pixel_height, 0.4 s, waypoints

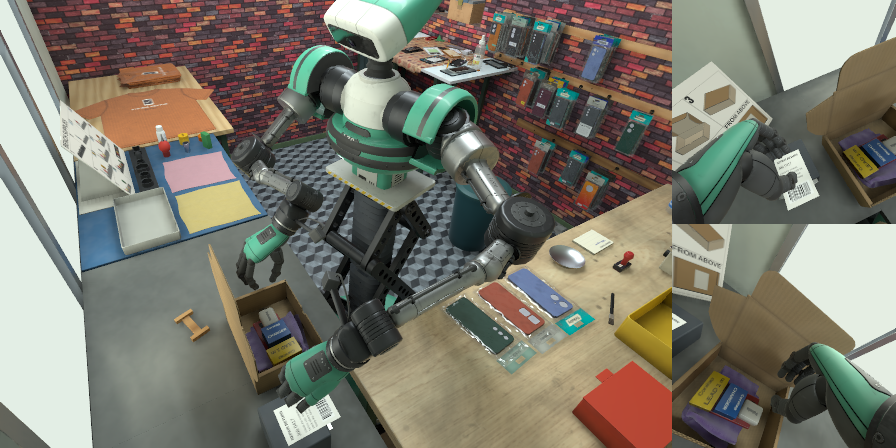R -155 668 609, -6 100 -5, -87 -8 -48, 28, tips 15 26 124, 21 68 125, 4 70 125, -13 70 122, -28 72 109. L -45 657 372, -7 93 36, 87 -12 47, 28, tips 15 -25 124, 21 -69 125, 4 -68 125, -12 -69 122, -28 -70 109. Base. Camera 869, 1 63 77, 100 -2 0

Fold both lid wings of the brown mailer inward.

R250258290497500505502t500499500i500501501m500499501r500500500l500500500 L260376202514507522499t500500500i500500500m500500500r500500500l500500500 B500500500
